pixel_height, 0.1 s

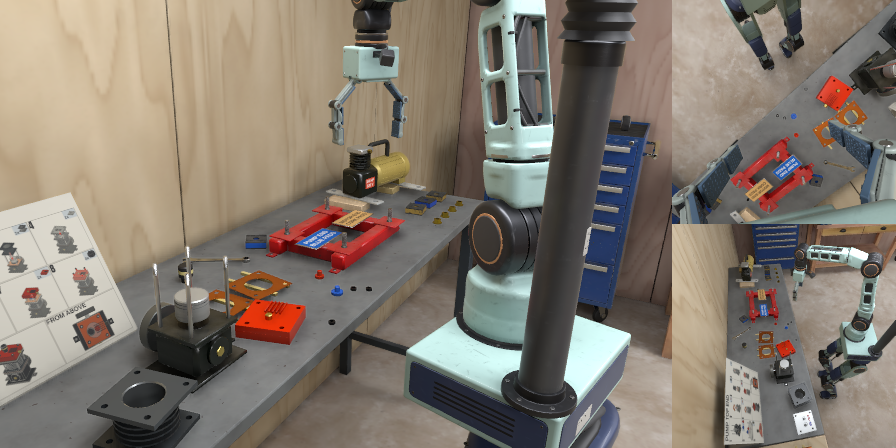R 70 241 1169, 0 100 0, -84 0 -55, 135. Base. Camera 605, 1 34 94, 100 -2 0

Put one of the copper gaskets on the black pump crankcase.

R350157325501519501499 B500500500
